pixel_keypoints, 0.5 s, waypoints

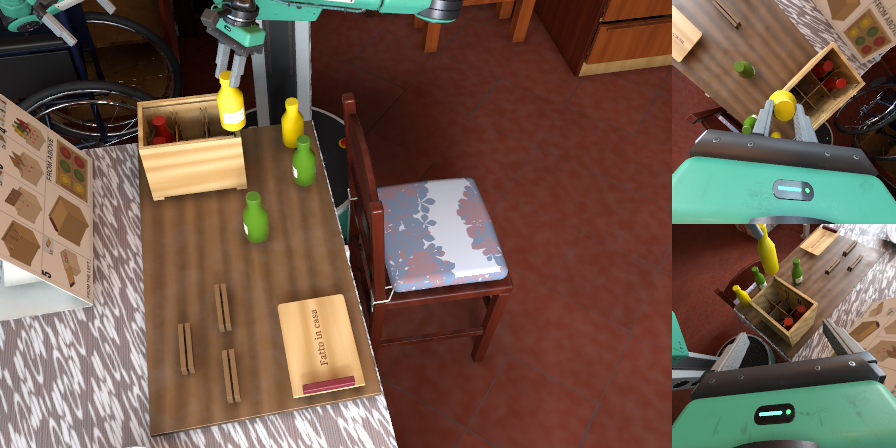R -506 -414 1445, 66 69 30, -48 70 -53, 110. L -216 -294 1400, -26 76 59, -73 -56 40, 30. Base. Camera 1281, 2 -61 -79

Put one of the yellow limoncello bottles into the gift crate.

R210137500276174500234226500 L387195524370268522381284524 B500500500
